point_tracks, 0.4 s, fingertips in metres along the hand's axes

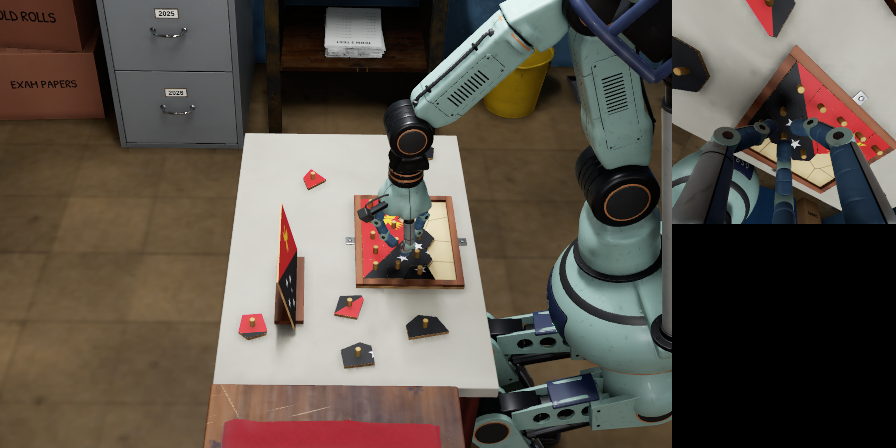R 120 34 1653, 1 75 66, -15 -65 74, 19, tips 0 -17 147, 15 8 146, -15 9 146. Base. Camera 1178, 1 -75 -66
0: (404.1, 190.2, 1.573)
1: (403.7, 248.8, 1.638)
2: (399.3, 234.6, 1.667)
3 thumb: (0.000, -0.017, 0.147)
4 index: (0.015, 0.008, 0.146)
5 middle: (-0.015, 0.009, 0.146)
base: (0.000, 0.000, 0.000)

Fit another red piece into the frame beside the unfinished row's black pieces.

0: (382.9, 217.3, 1.520)
1: (385.6, 276.7, 1.585)
2: (378.8, 262.1, 1.613)
3 thumb: (0.000, -0.018, 0.147)
4 index: (0.015, 0.009, 0.147)
5 middle: (-0.015, 0.008, 0.147)
